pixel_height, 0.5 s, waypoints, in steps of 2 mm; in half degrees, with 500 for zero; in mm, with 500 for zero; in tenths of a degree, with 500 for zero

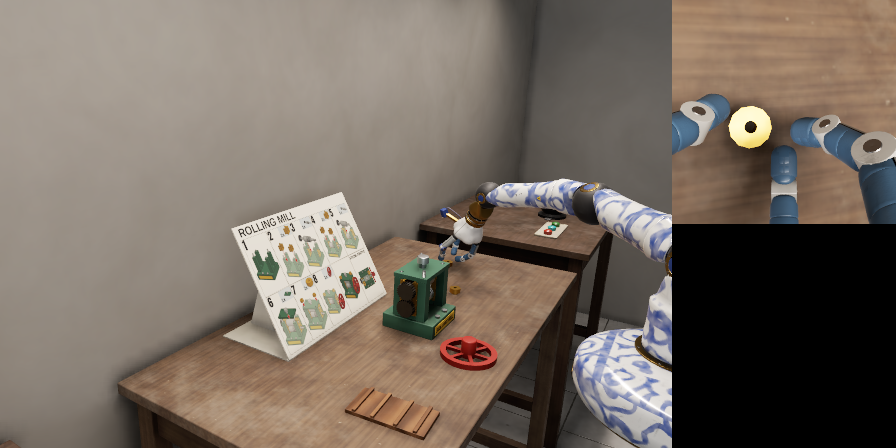R 373 566 1591, -23 86 45, 90 1 44, 33, tips 0 -47 146, 12 7 146, -11 7 147. Base. Camera 1402, 0 28 96, 100 -1 0

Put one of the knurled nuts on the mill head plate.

R453259410500500500501t500499501i500499500m500500501 B500500500
